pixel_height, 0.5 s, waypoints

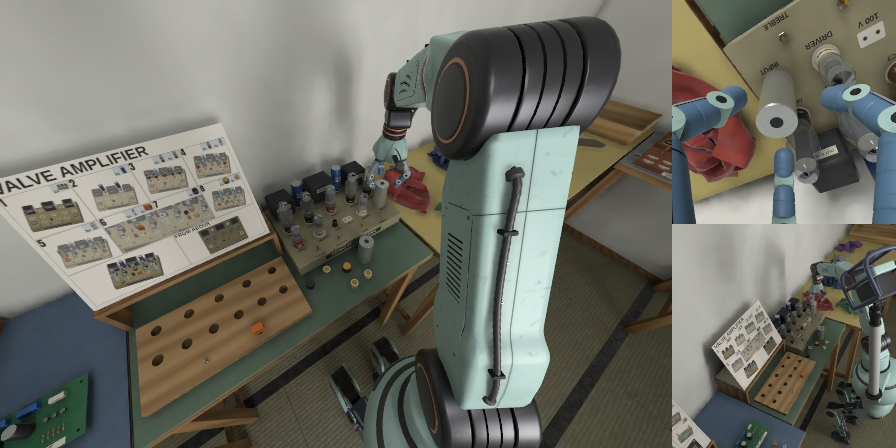R 147 445 551, -1 100 2, -90 -2 44, 64, tips 0 -40 146, 34 20 146, -35 20 146. Base. Camera 629, 0 77 64, 100 0 0

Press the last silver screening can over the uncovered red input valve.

R372215161497451499499t500500500i500500500m500500500 B500500500
